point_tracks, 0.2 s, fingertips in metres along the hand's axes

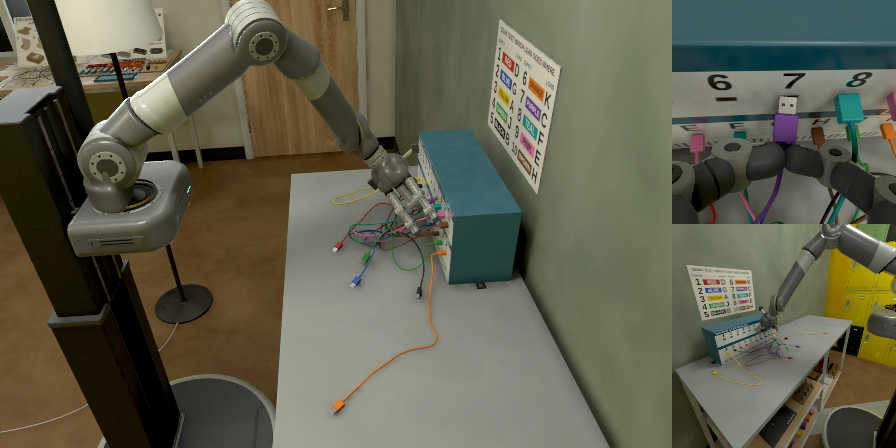R 235 -52 1422, 70 64 30, -9 50 -86, 0, tips 0 -11 159, 30 110 168, 0 9 162, -30 110 168. Base. Camera 893, -5 -83 -55
0: (392.4, 173.5, 1.386)
1: (422.2, 201.8, 1.431)
2: (422.6, 205.3, 1.414)
3 thumb: (0.000, -0.011, 0.159)
4 index: (0.030, 0.110, 0.168)
5 middle: (0.000, 0.009, 0.162)
6 ring: (-0.030, 0.110, 0.168)
base: (0.000, 0.000, 0.000)

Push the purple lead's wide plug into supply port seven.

0: (393.2, 172.9, 1.385)
1: (423.0, 201.3, 1.429)
2: (423.4, 204.7, 1.412)
3 thumb: (0.000, -0.008, 0.157)
5 middle: (0.000, 0.003, 0.159)
